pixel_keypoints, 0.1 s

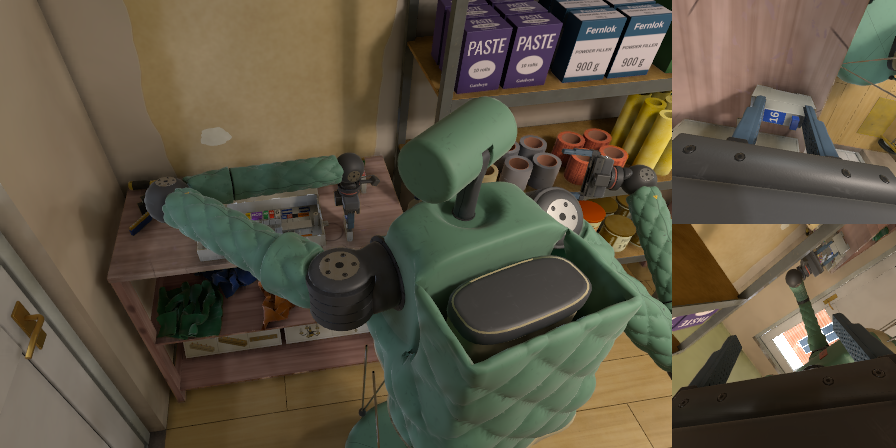R 634 -145 1351, -99 -12 7, -8 92 39, 110. L 43 -16 1536, 2 70 71, 14 70 -70, 44. Base. Camera 1139, -2 -71 -71

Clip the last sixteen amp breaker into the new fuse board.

R766429500729388500717454500 L512441491514493494511476489 B500500500
